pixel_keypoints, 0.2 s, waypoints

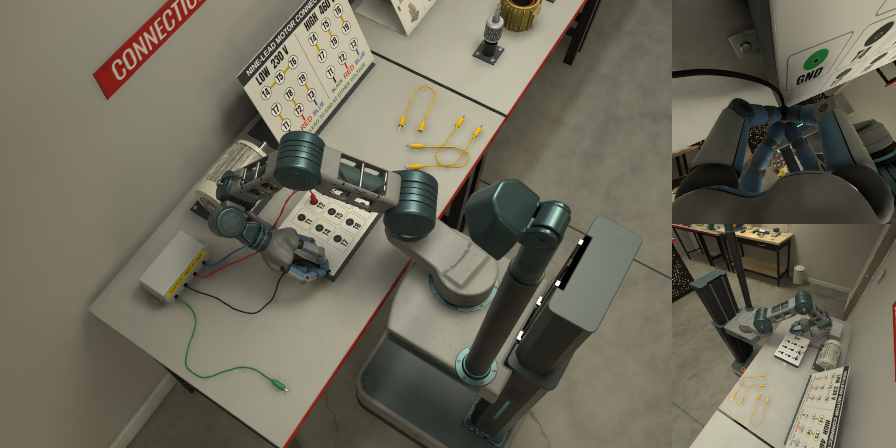R -35 106 1599, 80 42 43, 60 -44 -67, 9, tips 0 -18 156, 18 0 156, 0 11 153, -9 0 153. Base. Camera 1539, -5 -46 -89

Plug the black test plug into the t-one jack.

R443535502482567500487562504t500506498i489500495m500497499r503500499 B500500500
